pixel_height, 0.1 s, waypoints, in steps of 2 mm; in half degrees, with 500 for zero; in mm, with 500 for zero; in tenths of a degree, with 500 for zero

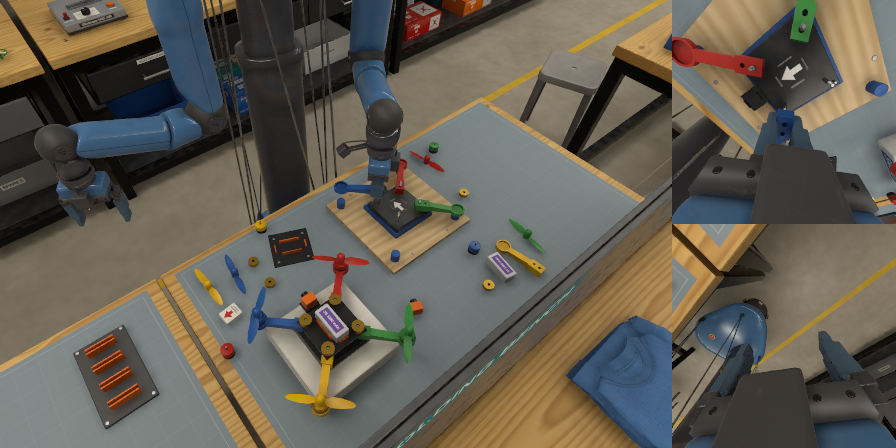R -543 810 666, 0 100 0, -99 0 -13, 94. L 102 826 769, 0 100 0, -13 0 -99, 21. Base. Camera 1720, 0 78 62, 100 0 0

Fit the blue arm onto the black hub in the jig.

R103215455500499500500 L376188445500501500479 B500499500
